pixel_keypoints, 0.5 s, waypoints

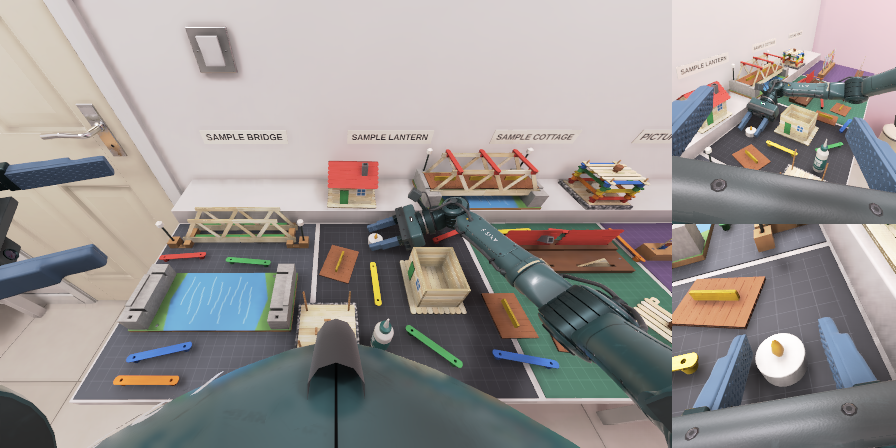R 100 34 654, -91 29 31, 0 -71 70, 56. L -228 -16 226, 89 -27 36, 43 73 -53, 110. Base. Head 0 46. Camera 514, 0 -69 -72

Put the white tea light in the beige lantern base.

R579490479538531503535503495 L100531500 B500500500
